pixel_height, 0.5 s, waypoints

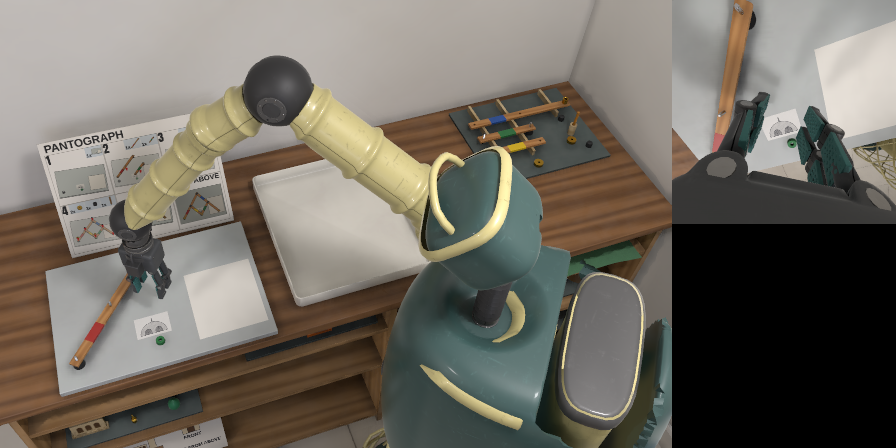R -410 1387 941, -1 100 0, 96 1 -27, 48. Base. Camera 1497, 1 78 63, 100 -1 0

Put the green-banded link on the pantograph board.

R154280112500499500500 B500500500
